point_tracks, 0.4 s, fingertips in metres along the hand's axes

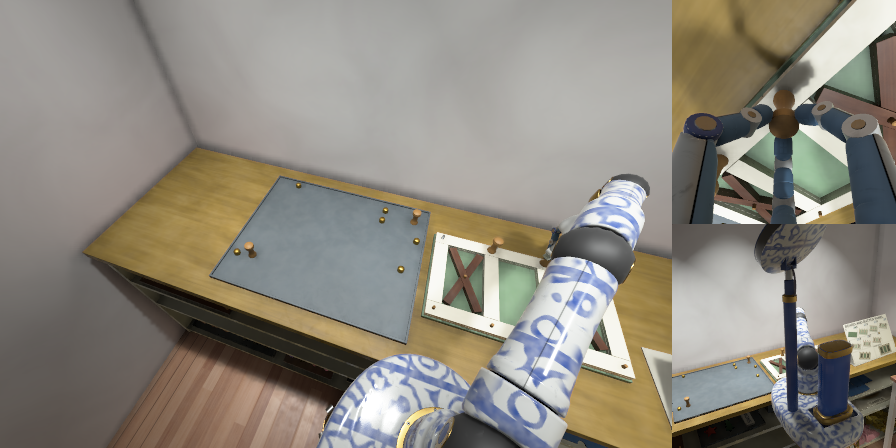R 632 86 815, -1 63 77, -10 77 -63, 24, tips 0 -20 146, 17 10 146, -18 9 146. Base. Camera 772, 0 -63 -78
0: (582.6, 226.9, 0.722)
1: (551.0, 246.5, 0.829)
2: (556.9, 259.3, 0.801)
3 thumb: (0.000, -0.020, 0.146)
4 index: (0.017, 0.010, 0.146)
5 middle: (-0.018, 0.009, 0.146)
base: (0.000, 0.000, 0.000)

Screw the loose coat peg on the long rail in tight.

0: (582.2, 226.8, 0.723)
1: (545.8, 246.1, 0.831)
2: (562.2, 259.8, 0.801)
3 thumb: (0.000, -0.025, 0.146)
4 index: (0.022, 0.013, 0.146)
5 middle: (-0.023, 0.013, 0.146)
